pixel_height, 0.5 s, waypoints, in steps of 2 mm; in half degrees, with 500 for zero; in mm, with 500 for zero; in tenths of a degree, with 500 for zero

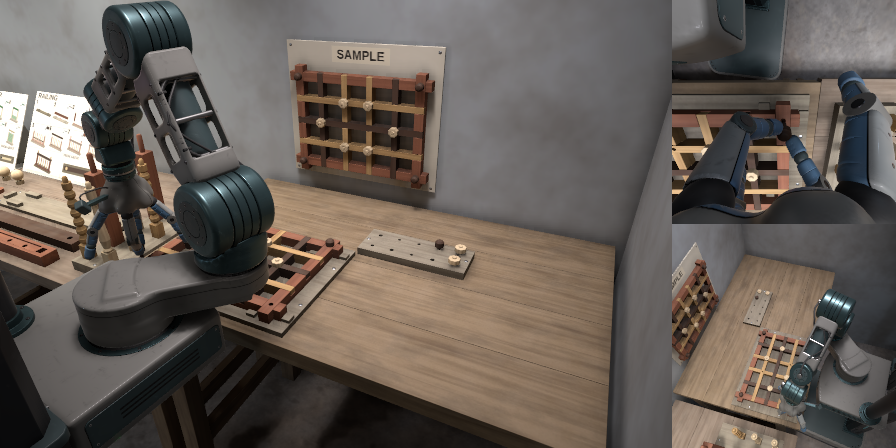R -439 530 888, 0 100 0, -30 0 96, 13, tips 0 -15 156, 98 0 155, 0 16 157, -98 0 156. Base. Camera 1410, -1 48 87, 100 3 0

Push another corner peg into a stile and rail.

R139248435500500500487t500514493i500500500m500475485r500500500 B500500500
